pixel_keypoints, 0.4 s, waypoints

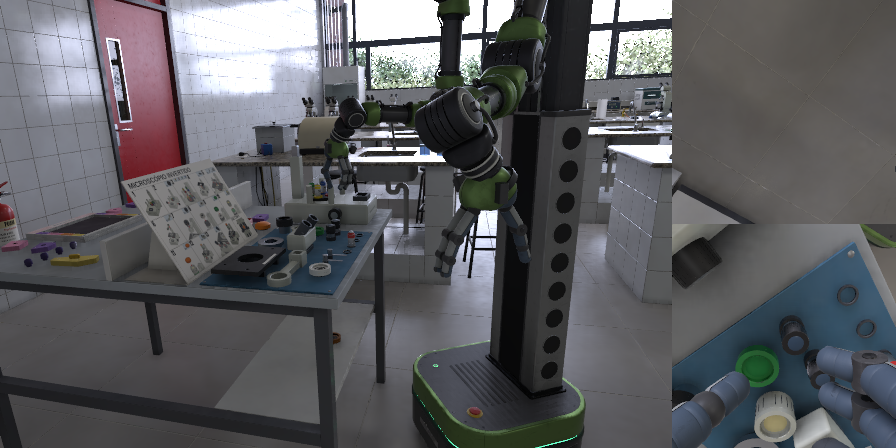R 1 -130 1494, 0 99 15, 71 10 -69, 39, tips 0 -29 145, 12 27 146, -12 27 147. L 240 58 734, 4 96 27, 97 -11 23, 126, tips 0 75 145, 12 -74 147, -12 -74 147. Base. Camera 438, -4 -96 -27

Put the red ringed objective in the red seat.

R515433408505491409522494401t500500500i500500500m500500500 L650443500686544500606561500 B500500500
